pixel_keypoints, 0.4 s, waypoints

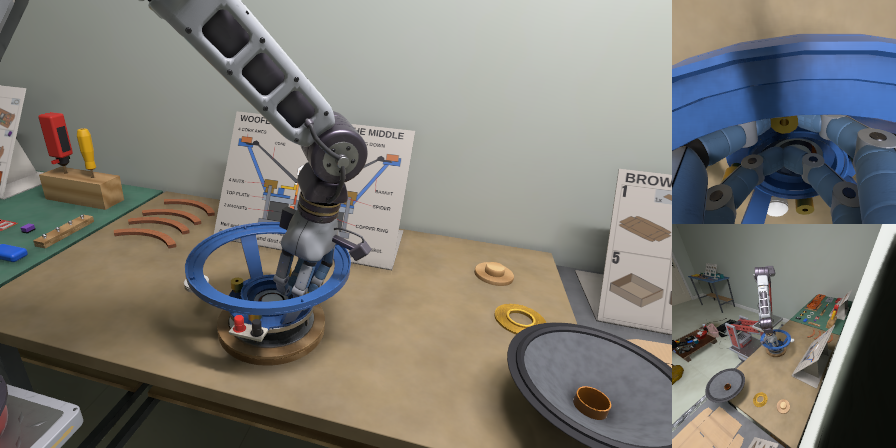R -59 108 685, -22 83 51, -43 39 -82, 14, tips 18 -14 146, 18 15 146, -18 4 146, -18 -6 145. Base. Camera 488, 5 -89 -45

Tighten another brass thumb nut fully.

R477506499468589502456608497t500499500i500501500m500501500r500499500 B500500500
